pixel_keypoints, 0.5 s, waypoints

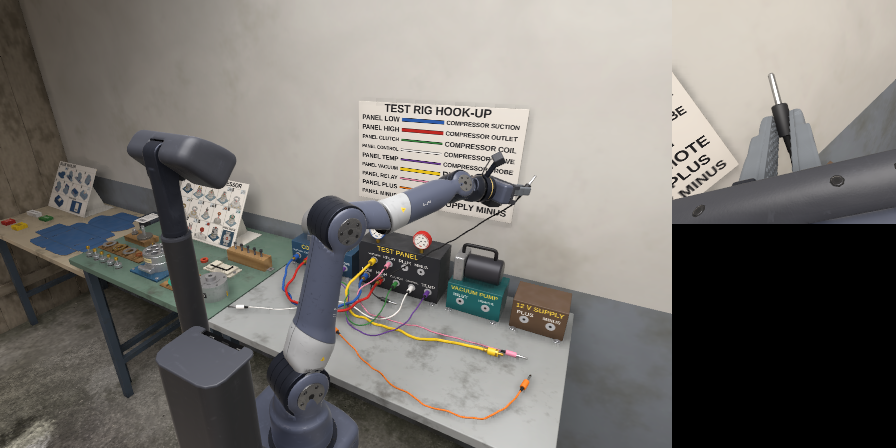R 488 -89 1064, 91 0 41, 38 37 -85, 13. Base. Camera 1643, -3 -91 -41

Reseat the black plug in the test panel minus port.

R669441468702442461708446471
